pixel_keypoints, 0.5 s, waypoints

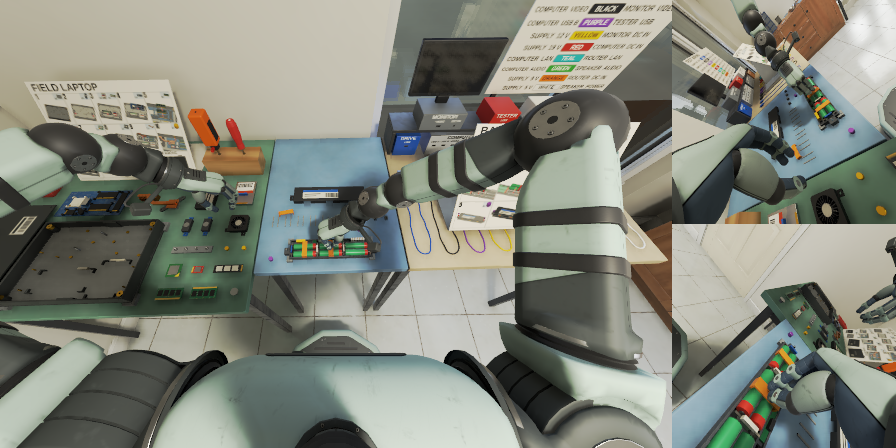R -14 58 627, 0 52 85, -100 3 -2, 0, tips 13 34 105, 20 42 106, 5 42 106, -8 34 55. L -276 -43 548, 1 53 85, -94 29 -17, 24, tips 13 -21 104, 20 -58 105, 5 -57 105, -8 -34 55. Base. Head 0 58. Camera 609, 0 -53 -85

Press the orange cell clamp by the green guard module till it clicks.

R493498507499530506488531506t500506498i499498499m500498499r500500495 L361419500t500499500i500500500m500500500r500500500 B500500500
